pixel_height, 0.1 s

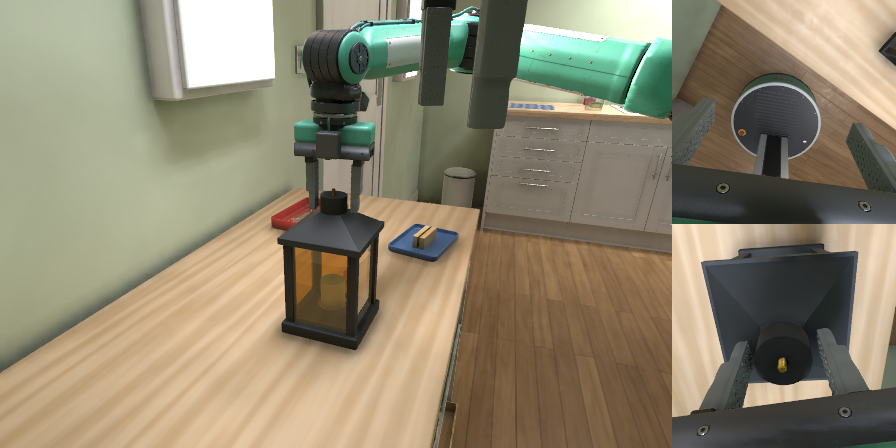R -1 219 648, 0 100 0, 97 0 -25, 54. L 86 31 329, 0 100 0, -7 0 100, 110. Camera 434, 0 37 93, 100 -1 0

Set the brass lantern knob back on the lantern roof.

R333192232500500500500 L454097403500500500500
